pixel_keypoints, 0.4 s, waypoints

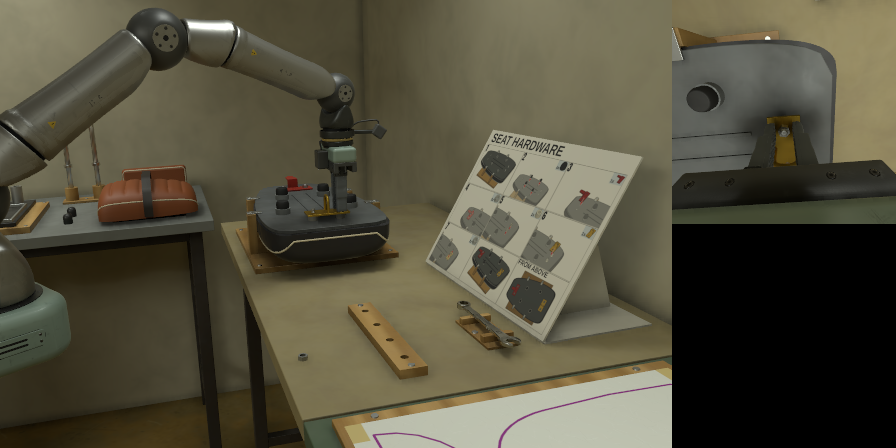R 8 -41 1336, 4 97 25, 26 23 -94, 20. Base. Camera 418, -4 -97 -25

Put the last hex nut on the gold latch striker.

R500364491500449492505455492 B500500500
